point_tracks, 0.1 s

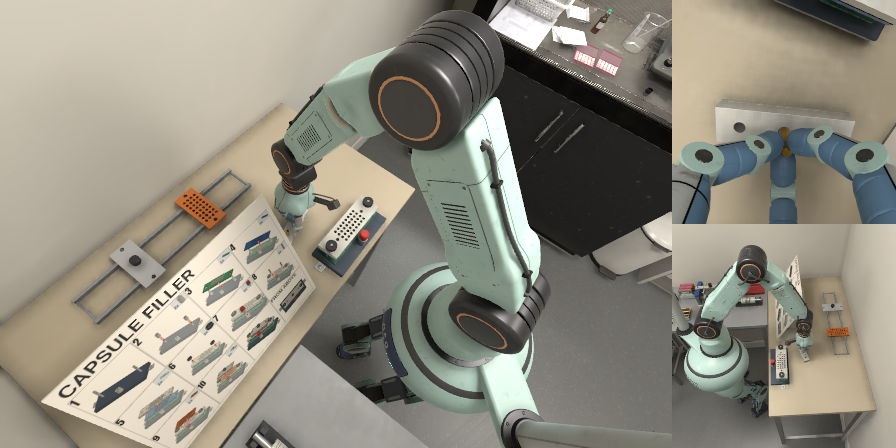R -105 -15 867, -13 47 87, -71 57 -41, 3, tips 0 -9 146, 10 5 146, -8 4 146. Base. Camera 812, 13 -47 -87
0: (294.4, 190.7, 0.762)
1: (296.6, 214.6, 0.872)
2: (289.7, 219.8, 0.862)
3: (0.000, -0.009, 0.146)
4: (0.010, 0.005, 0.146)
5: (-0.008, 0.004, 0.146)
base: (0.000, 0.000, 0.000)

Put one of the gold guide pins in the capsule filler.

0: (295.6, 187.4, 0.751)
1: (297.2, 212.3, 0.860)
2: (291.1, 216.9, 0.852)
3: (0.000, -0.001, 0.142)
4: (0.000, 0.000, 0.140)
5: (0.003, -0.002, 0.140)
